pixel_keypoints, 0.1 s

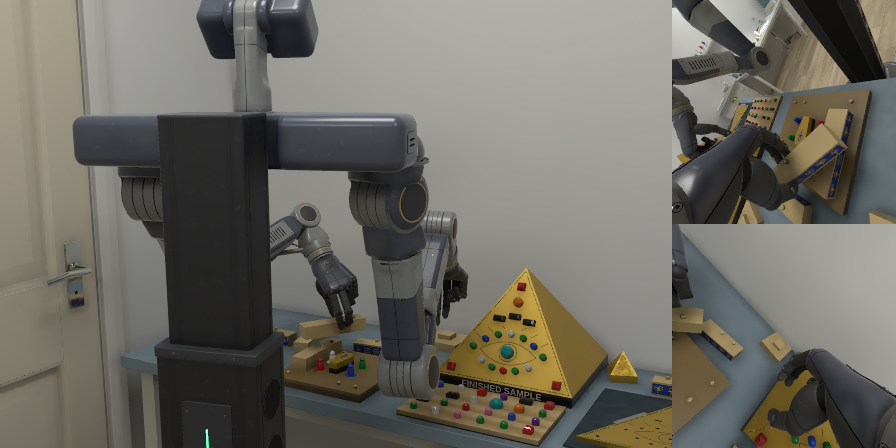R 215 189 1680, 1 98 18, 30 -18 94, 40, tips 15 19 125, 23 74 125, 7 74 125, -10 40 66, -21 39 60. L 8 209 1768, 25 93 27, -39 -16 91, 30, tips 15 -24 125, 24 -69 126, 7 -69 125, -10 -43 56, -22 -42 51. Base. Camera 1423, -2 -98 -18

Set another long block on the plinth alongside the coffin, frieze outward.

R602550500599639502604629498t500500500i500500500m500500500l499500499 L503566498517639488517647494t502477494i498513497m499510497r500500500l500500500
